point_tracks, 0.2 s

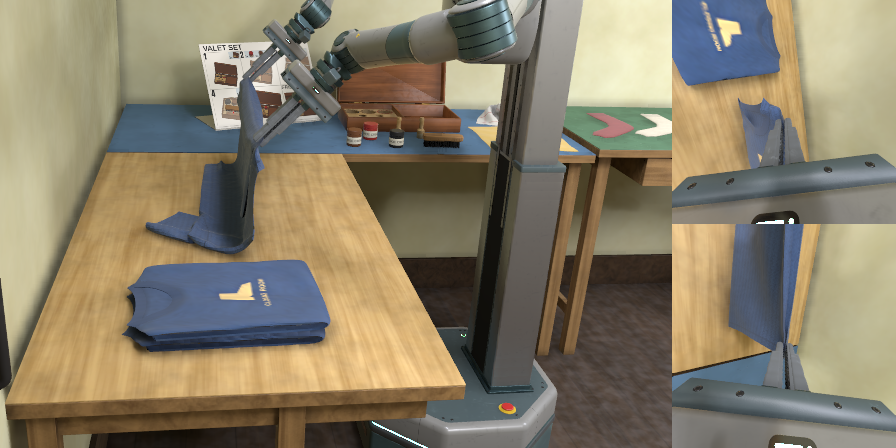R -245 -410 2201, -73 66 16, -67 -65 -37, 5. L -155 -178 1626, -73 66 14, -66 -65 -37, 4. Base. Camera 710, 5 -93 -37
0: (278.5, 46.8, 2.182)
1: (250.9, 79.9, 2.206)
2: (244.5, 73.5, 2.196)
10: (302.4, 97.4, 1.609)
11: (256.2, 133.2, 1.621)
12: (264.3, 141.3, 1.630)
base: (0.000, 0.000, 0.000)

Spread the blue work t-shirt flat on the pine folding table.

0: (289.1, 58.0, 2.199)
1: (260.8, 90.0, 2.221)
2: (255.8, 84.9, 2.214)
10: (316.9, 112.5, 1.624)
11: (270.4, 147.0, 1.637)
12: (278.7, 155.4, 1.646)
